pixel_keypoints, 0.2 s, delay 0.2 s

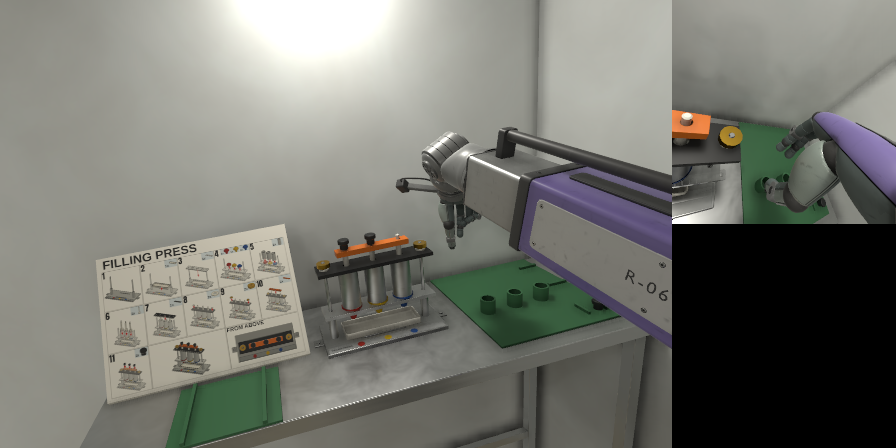R 253 27 793, 16 92 36, 42 -40 82, 38, tips 15 21 122, 24 74 123, 7 74 123, -8 32 78, -18 32 70. Base. Camera 1366, -14 -95 -29

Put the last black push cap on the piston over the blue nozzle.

R665453505662541501670523499t500500500i500500500m500500500r500500499l500500500 B500500500
